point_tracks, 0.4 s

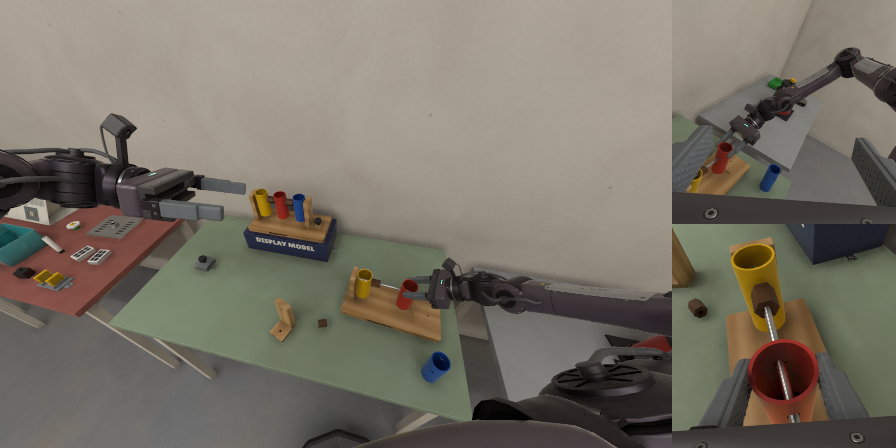R 235 203 724, -73 17 66, 46 -59 66, 49. L -175 -41 367, 98 11 16, 10 42 -90, 110. Base. Camera 797, 0 -74 -68
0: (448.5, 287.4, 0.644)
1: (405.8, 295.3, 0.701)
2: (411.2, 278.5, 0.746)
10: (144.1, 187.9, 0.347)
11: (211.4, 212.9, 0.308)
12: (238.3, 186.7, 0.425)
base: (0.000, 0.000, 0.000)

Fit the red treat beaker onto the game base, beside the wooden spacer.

0: (427.8, 282.3, 0.656)
1: (387.9, 289.4, 0.716)
2: (393.5, 275.1, 0.756)
10: (143.9, 188.0, 0.347)
11: (211.1, 212.9, 0.308)
12: (238.1, 186.6, 0.425)
